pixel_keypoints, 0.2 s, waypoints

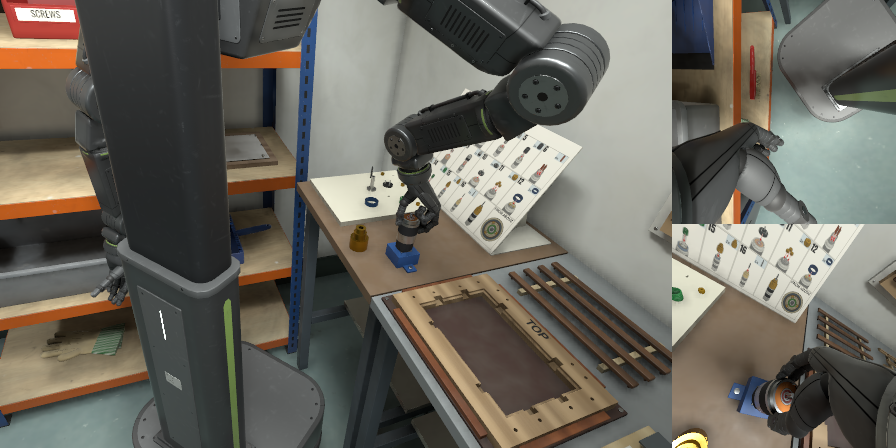R 157 -1 900, -37 78 51, 93 30 23, 36, tips 8 15 104, 21 63 105, 6 65 105, -9 36 47, -19 35 42. L -547 176 1008, -41 86 -31, -4 -36 -93, 81, tips 13 10 103, 18 -89 104, 3 -90 105, -11 -90 102, -24 -88 86. Base. Camera 1375, 9 -83 -55

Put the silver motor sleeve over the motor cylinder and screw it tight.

R601431494564493504581504493t513530490i497485497m500483495r500500501l500500500 L300542500t500500500i500500500m500500500l500500500 B500500500
